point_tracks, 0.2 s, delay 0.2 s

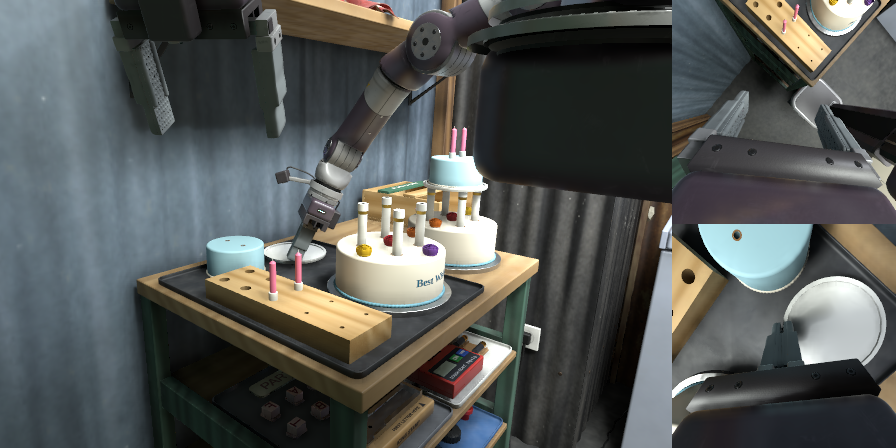R -81 61 923, -43 89 15, -18 -25 95, 3. L -104 -93 399, 4 77 63, 99 5 -13, 94. Base. Camera 323, 2 -97 -25
0: (319.8, 199.7, 0.905)
1: (295.2, 254.9, 0.912)
2: (294.1, 251.4, 0.934)
10: (180.0, -40.2, 0.324)
11: (279.1, 117.6, 0.392)
12: (154.4, 114.8, 0.407)
base: (0.000, 0.000, 0.000)

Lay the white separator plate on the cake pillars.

0: (319.7, 196.6, 0.904)
1: (295.1, 251.8, 0.912)
2: (294.2, 248.8, 0.932)
10: (180.1, -40.2, 0.324)
11: (279.1, 117.6, 0.392)
12: (154.4, 114.8, 0.407)
